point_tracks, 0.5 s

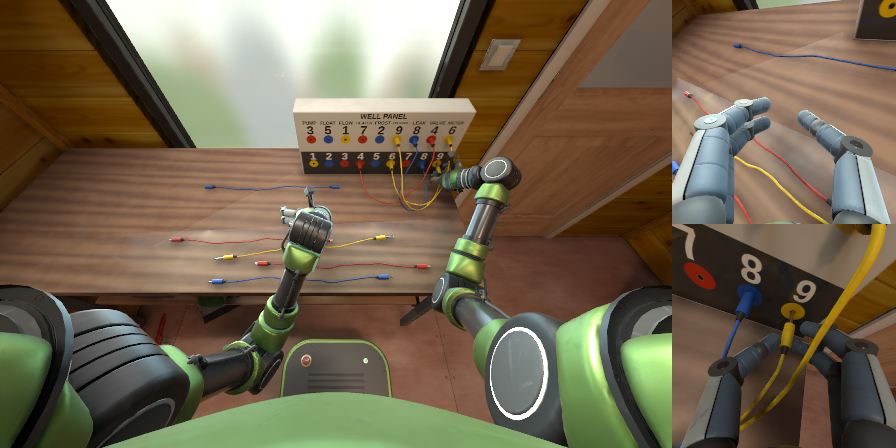R 376 -189 811, 1 -39 92, 90 -40 -18, 16, tips 0 -12 145, 12 26 146, -12 16 147. L -128 -37 684, -59 -19 78, 81 -17 57, 29, tips 0 24 145, 12 -22 146, -12 -22 146. Base. Head 0 56. Camera 638, 0 -55 -83
0: (454.5, 177.6, 0.701)
1: (433.9, 173.2, 0.815)
2: (443.6, 168.7, 0.808)
3: (0.000, -0.012, 0.145)
4: (0.012, 0.026, 0.146)
5: (-0.012, 0.016, 0.147)
10: (313.4, 217.6, 0.590)
11: (300.2, 209.8, 0.698)
12: (285.6, 211.9, 0.670)
13: (0.000, 0.024, 0.145)
14: (0.012, -0.022, 0.146)
15: (-0.012, -0.022, 0.146)
base: (0.000, 0.000, 0.000)
head: (0.001, 0.980)

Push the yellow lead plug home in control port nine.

0: (455.7, 179.9, 0.699)
1: (434.1, 175.0, 0.812)
2: (444.3, 170.2, 0.806)
3: (0.000, -0.018, 0.145)
4: (0.012, 0.017, 0.146)
5: (-0.012, 0.017, 0.147)
10: (313.3, 217.8, 0.590)
11: (300.2, 209.9, 0.697)
12: (285.5, 212.0, 0.670)
14: (0.012, -0.022, 0.147)
15: (-0.012, -0.022, 0.147)
